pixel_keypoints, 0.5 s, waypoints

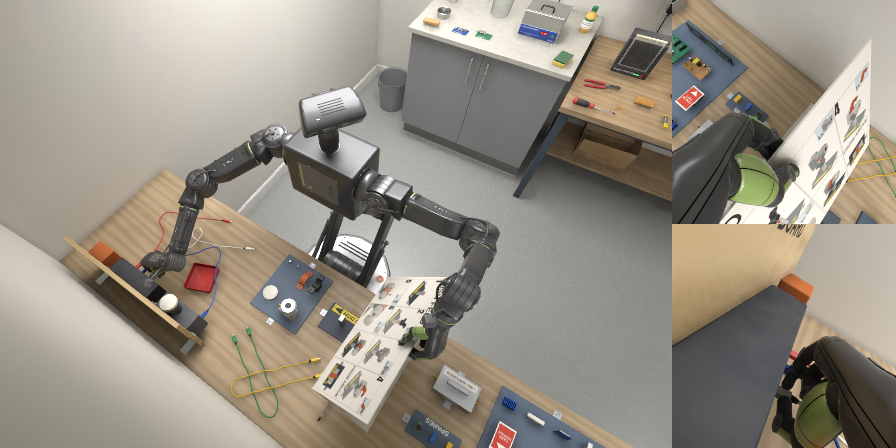R -711 192 1458, -26 55 80, -84 -53 9, 0, tips 15 36 106, 19 58 107, 6 45 62, -11 44 55, -23 42 51. L 171 296 937, -63 23 74, -33 -94 2, 0, tips 22 -46 121, 23 -59 124, 6 -52 122, -10 -43 56, -22 -42 51. Base. Camera 1364, -5 -53 -85

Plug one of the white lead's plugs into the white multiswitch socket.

R315549502322574501316568502t500497500i500503500m500500500r500500500l500500500 L607675499565670499568681499t497460467i496526486m498517488r500499500l501501501 B500500500
